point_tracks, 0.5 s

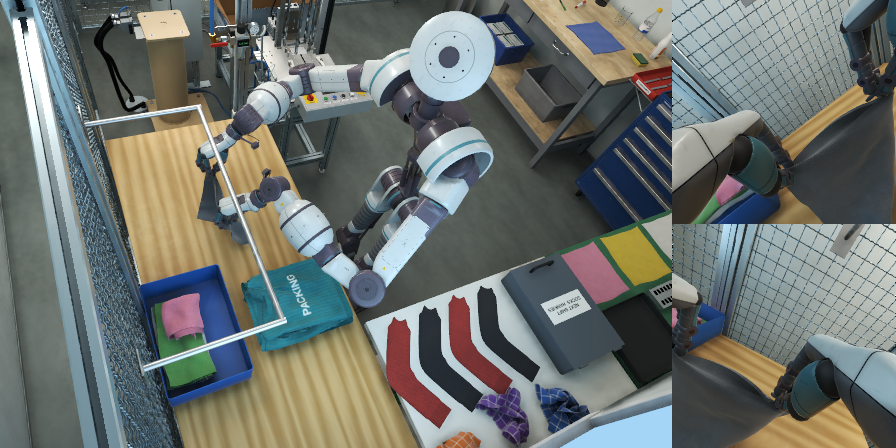R -465 -194 1778, -30 66 69, -86 13 -49, 0, tips 19 46 153, 30 61 154, 6 64 155. L -387 -9 1707, -35 55 76, 90 -4 44, 0, tips 23 -45 154, 31 -65 156, 5 -67 155. Base. Camera 1669, 19 -54 -82
0: (213.4, 145.8, 1.695)
1: (212.1, 170.4, 1.783)
2: (206.8, 170.8, 1.773)
3: (0.019, 0.046, 0.153)
4: (0.030, 0.061, 0.154)
5: (0.006, 0.064, 0.155)
10: (232.5, 200.9, 1.616)
11: (229.2, 220.5, 1.712)
12: (223.5, 220.7, 1.703)
13: (0.023, -0.045, 0.154)
14: (0.031, -0.065, 0.156)
15: (0.005, -0.067, 0.155)
base: (0.000, 0.000, 0.000)

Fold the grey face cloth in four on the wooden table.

0: (227.6, 133.5, 1.675)
1: (223.0, 159.9, 1.757)
2: (217.6, 159.3, 1.747)
3: (0.025, 0.079, 0.139)
4: (0.028, 0.041, 0.145)
5: (0.007, 0.052, 0.149)
10: (246.6, 188.9, 1.578)
11: (240.1, 209.7, 1.670)
12: (234.5, 209.5, 1.661)
13: (0.026, -0.080, 0.139)
14: (0.029, -0.041, 0.144)
15: (0.006, -0.056, 0.149)
